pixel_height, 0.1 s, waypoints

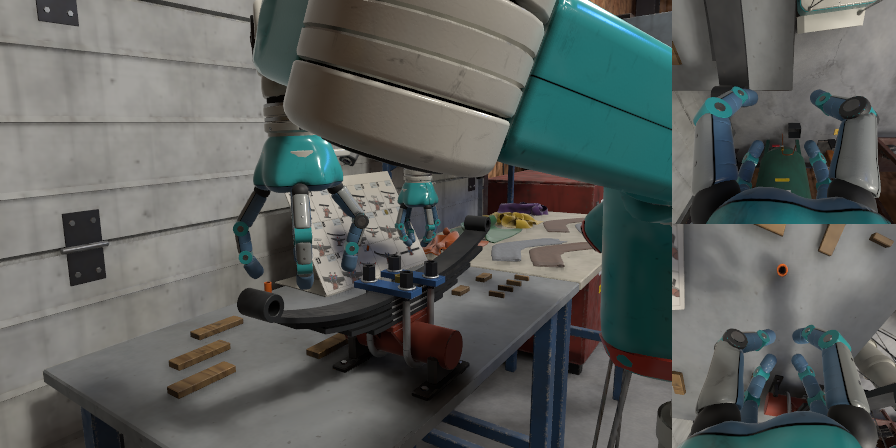R 171 230 1088, 0 100 -1, 41 0 -91, 30, tips 0 -22 123, 22 0 123, 0 22 123, -22 0 123. L -37 126 496, 1 100 0, 99 -1 11, 77, tips 0 45 123, 45 0 123, 0 -45 123, -45 0 123. Base. Camera 381, 0 17 98, 100 3 0

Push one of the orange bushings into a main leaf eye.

R421255099501512500501t500500500i499500500m500500500r500500500 L302262255499500500501t500500500i500500500m500500500r500500500 B500500499
